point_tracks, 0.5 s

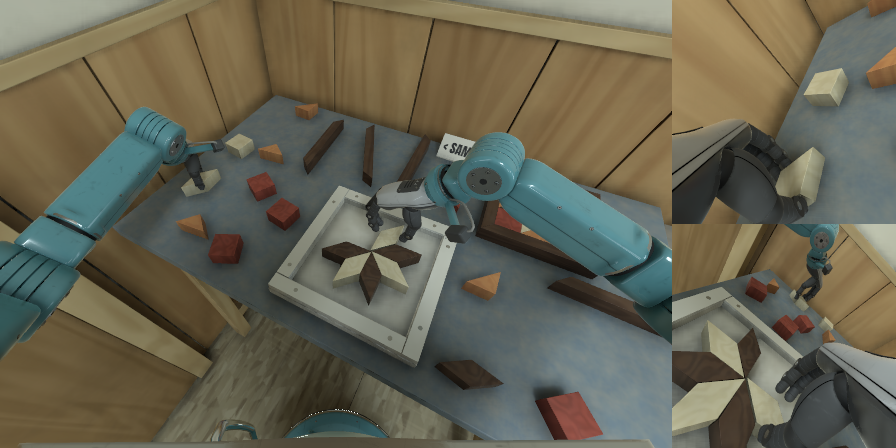R 104 12 553, 0 62 79, -85 -42 33, 40, tips 15 19 124, 21 74 125, 4 74 125. L -331 -110 695, 0 61 79, 45 71 -54, 30, tips 15 -24 124, 22 -70 126, 4 -67 125. Base. Camera 517, 0 -61 -80
0: (400.4, 184.1, 0.459)
1: (403.5, 236.0, 0.543)
2: (375.4, 222.8, 0.563)
3: (0.015, 0.019, 0.124)
4: (0.021, 0.074, 0.125)
5: (0.004, 0.074, 0.125)
10: (176.0, 135.2, 0.600)
11: (199.8, 184.1, 0.682)
12: (196.0, 171.2, 0.708)
13: (0.015, -0.024, 0.124)
14: (0.022, -0.070, 0.126)
15: (0.004, -0.067, 0.125)
base: (0.000, 0.000, 0.000)

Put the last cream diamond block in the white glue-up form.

0: (406.6, 183.8, 0.439)
1: (413.5, 238.2, 0.524)
2: (375.0, 222.8, 0.545)
3: (0.015, 0.011, 0.124)
4: (0.021, 0.082, 0.125)
5: (0.004, 0.082, 0.125)
10: (170.0, 122.9, 0.575)
11: (194.8, 173.1, 0.661)
12: (192.2, 164.1, 0.680)
13: (0.017, -0.039, 0.121)
14: (0.021, -0.059, 0.123)
15: (0.004, -0.064, 0.124)
